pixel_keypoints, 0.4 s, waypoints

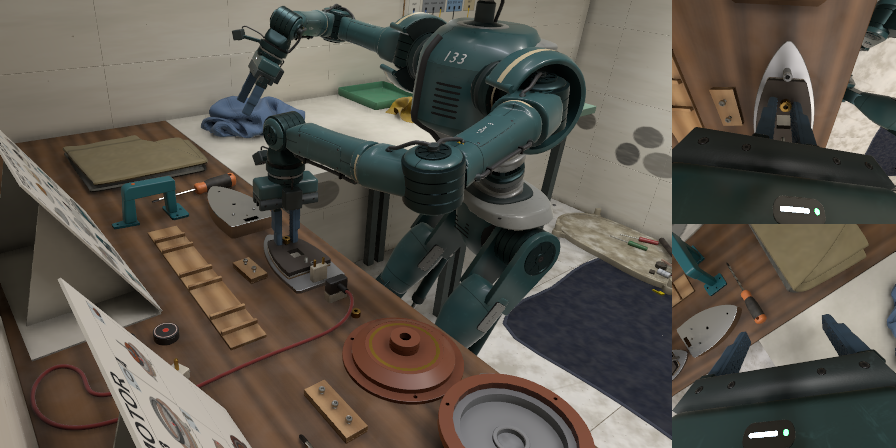R -219 -291 1306, -51 81 30, -26 -47 85, 100. L -95 24 1033, -4 88 47, 91 -17 38, 20. Base. Camera 558, 4 -88 -48

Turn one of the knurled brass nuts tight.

R432252500 L449431501453510509445525491 B500500500
